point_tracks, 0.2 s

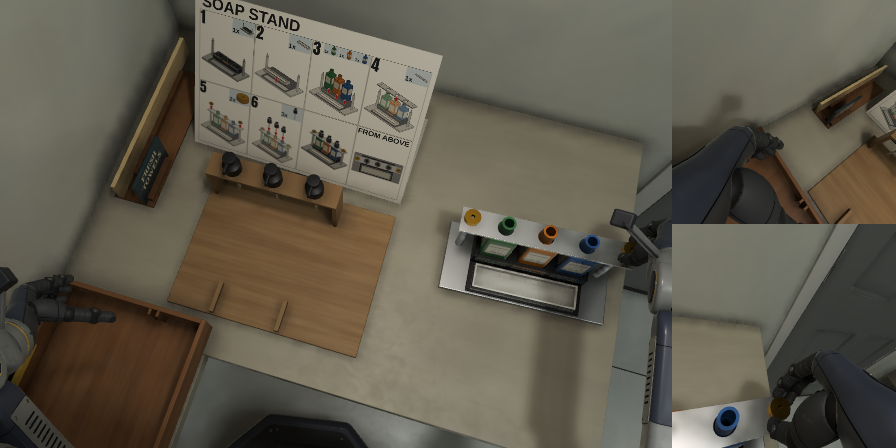R 463 40 955, -12 20 97, 76 -62 22, 19, tips 15 28 124, 23 62 125, 6 63 125, -10 42 56, -22 42 51. L -367 110 897, 60 -2 80, 75 36 -56, 96, tips 15 12 123, 21 -106 124, 4 -106 125, -13 -107 122, -28 -104 102. Base. Camera 1072, -1 -35 -94
0: (684.8, 234.7, 0.838)
1: (624.3, 256.3, 0.951)
2: (640.6, 240.6, 0.959)
3: (0.015, 0.028, 0.124)
4: (0.023, 0.062, 0.125)
5: (0.006, 0.063, 0.125)
6: (-0.010, 0.042, 0.056)
7: (-0.022, 0.042, 0.051)
10: (-1.3, 308.8, 0.801)
11: (105.5, 315.9, 0.864)
12: (64.0, 281.9, 0.929)
13: (0.015, 0.012, 0.123)
14: (0.021, -0.106, 0.124)
15: (0.004, -0.106, 0.125)
16: (-0.013, -0.107, 0.122)
17: (-0.028, -0.104, 0.102)
base: (0.000, 0.000, 0.000)

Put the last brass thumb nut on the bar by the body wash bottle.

0: (682.3, 234.6, 0.844)
1: (625.9, 253.1, 0.958)
2: (635.9, 243.4, 0.963)
3: (0.015, 0.040, 0.121)
4: (0.023, 0.057, 0.124)
5: (0.006, 0.056, 0.122)
6: (-0.011, 0.043, 0.056)
10: (-1.4, 308.9, 0.801)
11: (105.4, 315.9, 0.864)
12: (64.1, 282.0, 0.929)
